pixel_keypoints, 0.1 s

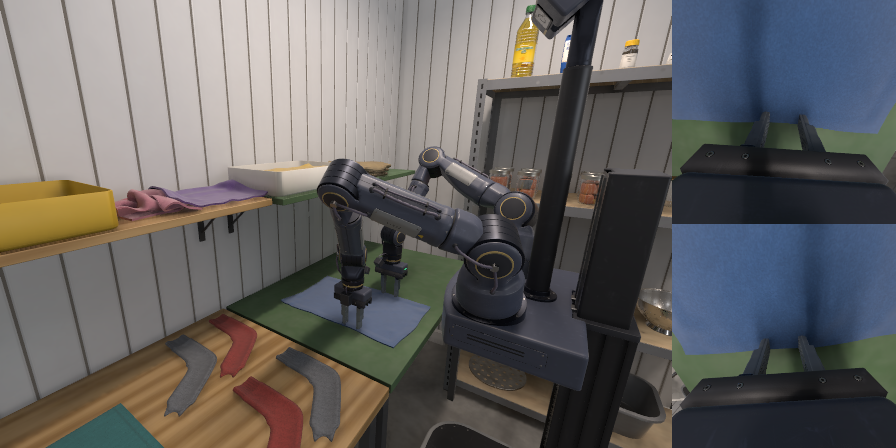R 203 253 1203, 0 96 27, -80 -17 58, 41. L 51 307 1008, 0 96 27, 80 16 -58, 41. Base. Camera 585, 1 -96 -27

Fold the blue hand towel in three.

R554556501 L516593501 B500500500
